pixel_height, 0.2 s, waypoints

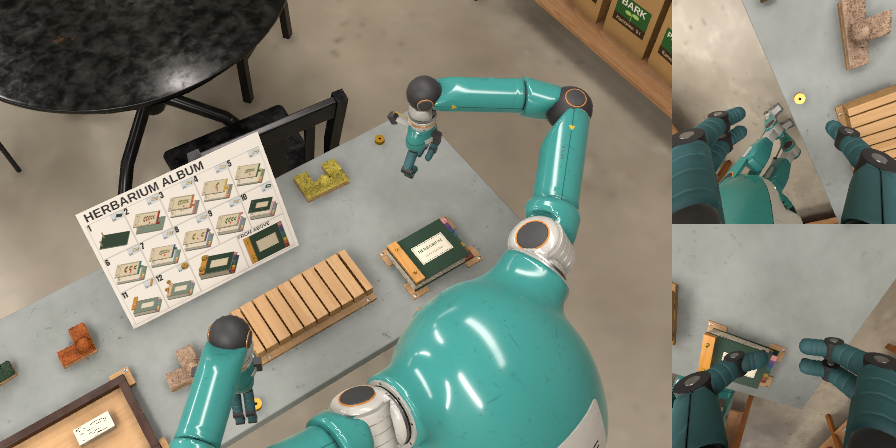R 146 1467 1139, 1 100 0, 53 0 85, 30, tips 0 -24 129, 12 23 130, -12 23 130. L -215 1462 593, -1 100 -2, -11 2 99, 89, tips 0 56 146, 12 -50 147, -12 -50 147. Base. Camera 1620, -2 83 56, 100 3 0

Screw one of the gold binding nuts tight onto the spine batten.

R418164153500500500501t500500499i500499500m500499500 L249387120501456501484t500493500i500511493m500511493
